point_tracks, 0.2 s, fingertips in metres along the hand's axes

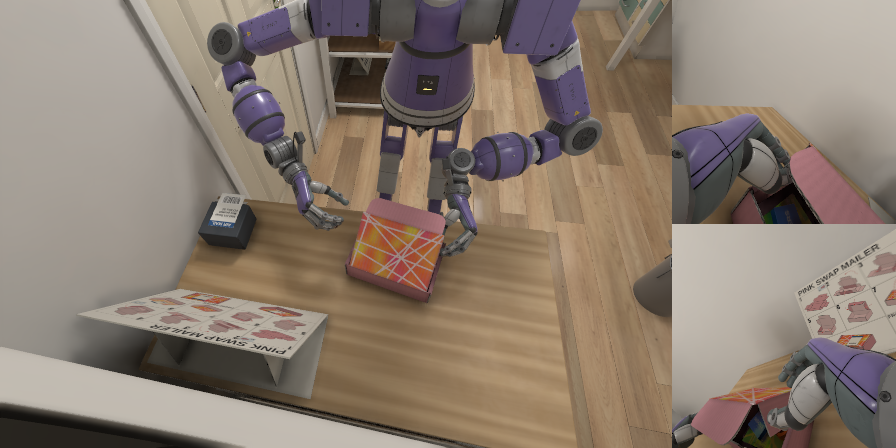R 10 -33 811, 91 39 12, -27 80 -54, 41, tips 15 18 125, 21 74 126, 4 74 126, -13 75 122. L 253 59 797, -63 78 7, -68 -59 45, 0, tips 17 -40 123, 21 -56 127, 4 -54 126, -12 -48 121. Base. Camera 828, -10 -53 -84
0: (293.8, 189.8, 0.797)
1: (342.4, 200.3, 0.828)
2: (335.9, 219.5, 0.795)
3 thumb: (0.015, 0.018, 0.125)
4 index: (0.021, 0.074, 0.126)
5 middle: (0.004, 0.074, 0.126)
6 ring: (-0.013, 0.075, 0.122)
10: (472.8, 208.6, 0.789)
11: (436.7, 244.8, 0.802)
12: (443.6, 250.1, 0.792)
13 thumb: (0.017, -0.040, 0.123)
14 index: (0.021, -0.056, 0.127)
15 middle: (0.004, -0.054, 0.126)
16 ring: (-0.012, -0.048, 0.121)
base: (0.000, 0.000, 0.000)

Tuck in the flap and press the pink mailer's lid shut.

0: (298.7, 186.5, 0.767)
1: (346.2, 197.7, 0.816)
2: (342.6, 216.6, 0.778)
10: (472.7, 208.8, 0.789)
11: (436.5, 245.0, 0.803)
12: (443.4, 250.2, 0.793)
13 thumb: (0.016, -0.051, 0.119)
14 index: (0.020, -0.046, 0.123)
15 middle: (0.004, -0.053, 0.125)
